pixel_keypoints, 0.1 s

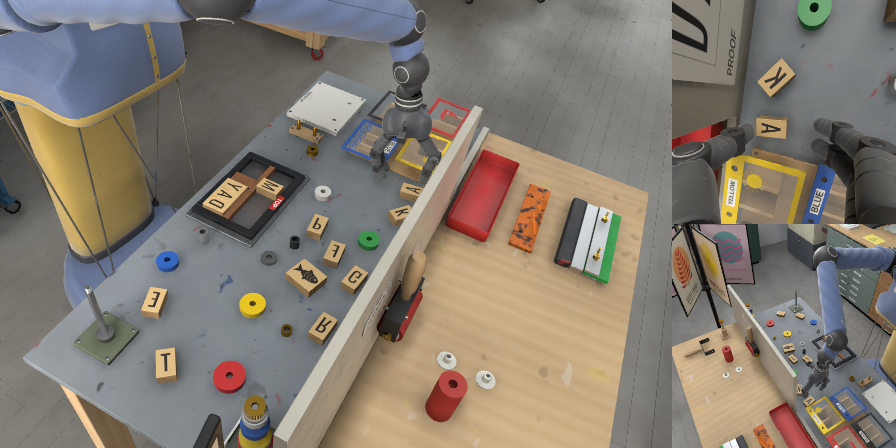R 163 -126 1309, 3 75 66, -95 -19 26, 76, tips 0 -50 177, 15 48 179, -15 48 179. Base. Camera 938, 11 -67 -73

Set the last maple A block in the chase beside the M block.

R583363512596434513555420509t500500500i500500500m500500500 B500500500
